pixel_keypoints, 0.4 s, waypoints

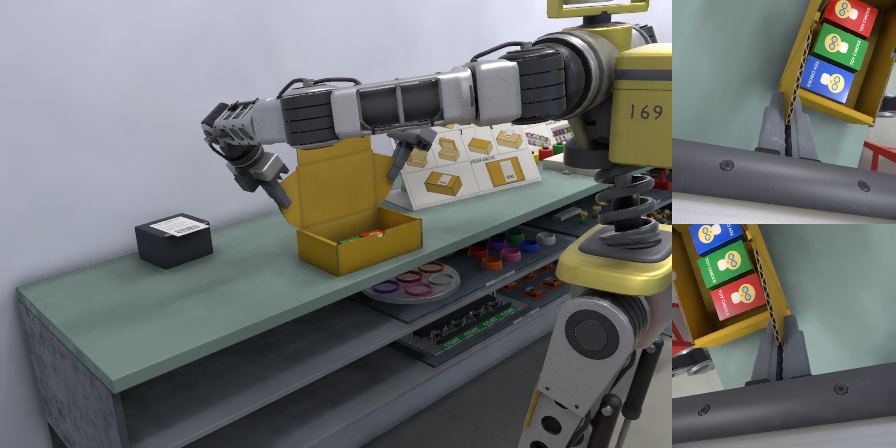R 122 -111 1442, -45 89 3, -45 -25 86, 2. L -104 -45 1290, 45 62 64, 72 17 -68, 2. Base. Camera 487, -7 -95 -31

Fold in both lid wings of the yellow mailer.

R588356468558428489556425486 L436405479458466496451466489 B500500500
